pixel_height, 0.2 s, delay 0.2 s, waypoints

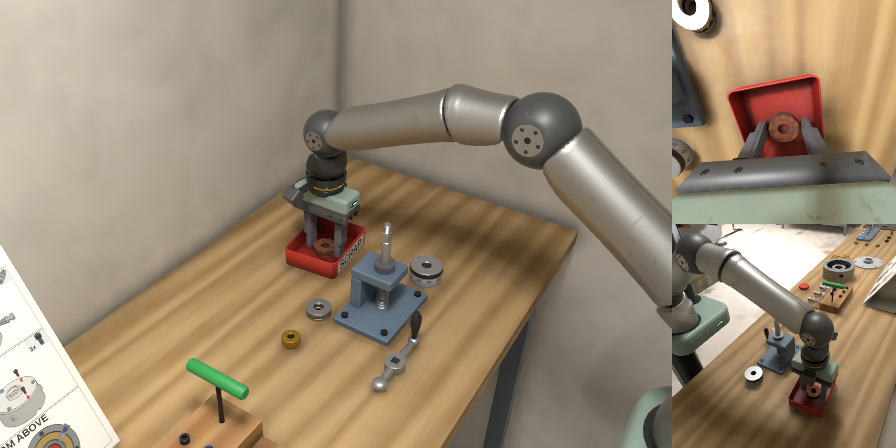R -6 727 1012, 0 100 0, -84 0 54, 49. Camera 747, 1 56 83, 100 -2 0

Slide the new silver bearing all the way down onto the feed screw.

R324242023
